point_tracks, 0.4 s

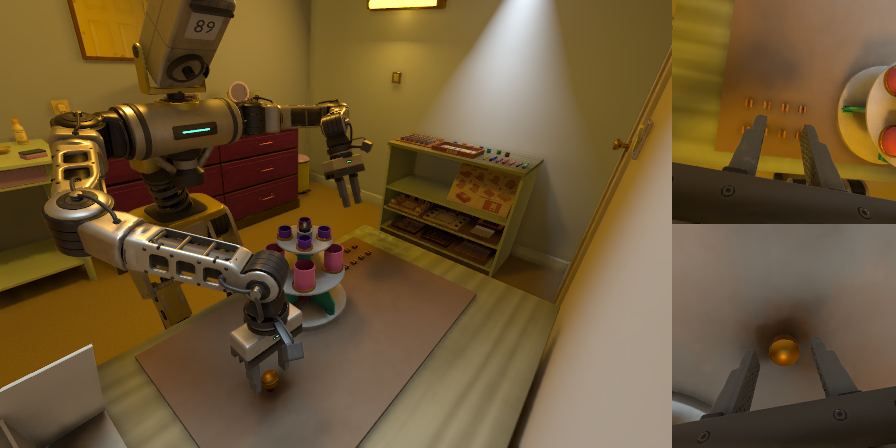R -116 261 572, -6 89 46, -66 31 -69, 52. L 45 -64 906, 24 96 15, -72 28 -63, 35. Base. Camera 547, 6 -89 -46
0: (266.4, 320.5, 0.518)
1: (284.5, 359.8, 0.597)
2: (251.9, 385.3, 0.548)
10: (340.8, 157.4, 0.889)
11: (344.2, 202.4, 0.889)
12: (357.7, 197.8, 0.924)
base: (0.000, 0.000, 0.000)

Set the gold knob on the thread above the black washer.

0: (266.8, 326.1, 0.522)
1: (284.7, 364.3, 0.602)
2: (252.5, 390.0, 0.552)
10: (340.8, 157.4, 0.889)
11: (344.3, 202.5, 0.889)
12: (357.8, 197.9, 0.924)
